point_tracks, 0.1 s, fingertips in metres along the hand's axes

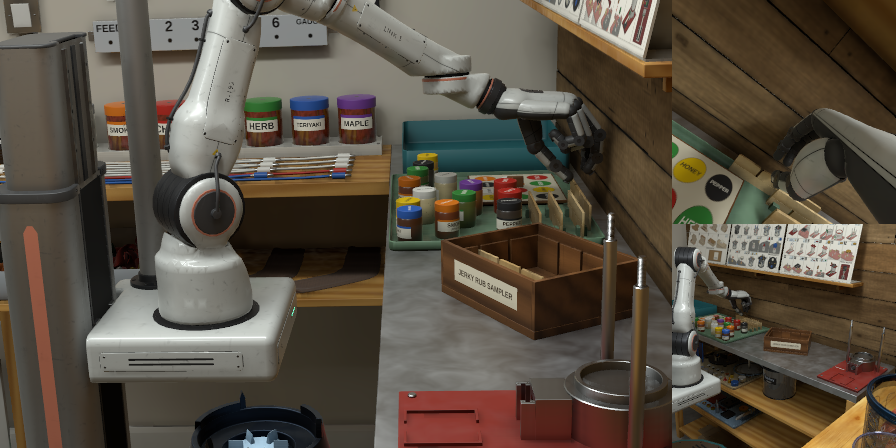R 430 -101 1906, 46 87 20, 89 -43 -16, 17, tips 22 47 177, 34 85 178, 9 86 178, -14 57 94, -30 56 85. Base. Camera 509, -4 -96 -26
0: (546.9, 107.3, 1.882)
1: (565.2, 171.3, 1.909)
2: (584.2, 162.3, 1.903)
3 thumb: (0.022, 0.047, 0.177)
4 index: (0.034, 0.085, 0.178)
5 middle: (0.009, 0.086, 0.178)
6 ring: (-0.014, 0.057, 0.094)
7 little: (-0.030, 0.056, 0.085)
base: (0.000, 0.000, 0.000)

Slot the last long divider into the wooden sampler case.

0: (546.2, 117.4, 1.887)
1: (564.5, 181.2, 1.914)
2: (583.4, 172.3, 1.908)
3 thumb: (0.022, 0.047, 0.176)
